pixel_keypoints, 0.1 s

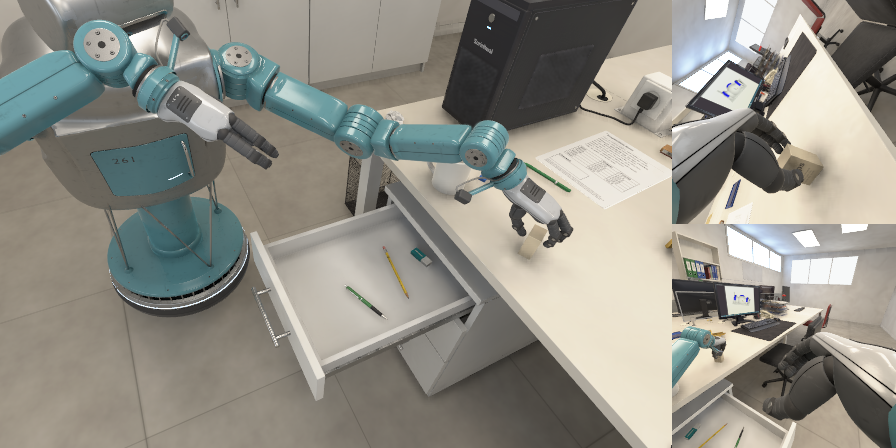R -116 -116 612, 57 34 75, 57 49 -66, 47, tips 15 16 124, 21 78 125, 4 78 126. L 394 23 809, 32 60 74, -73 -34 59, 37, tips 16 -22 124, 21 -72 125, 4 -75 125. Camera 1367, 6 -68 -73

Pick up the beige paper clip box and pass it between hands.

R355316500411371503433397498t500500500i500500500m500500500 L698461510683512506709525511t499497500i500505500m500504500
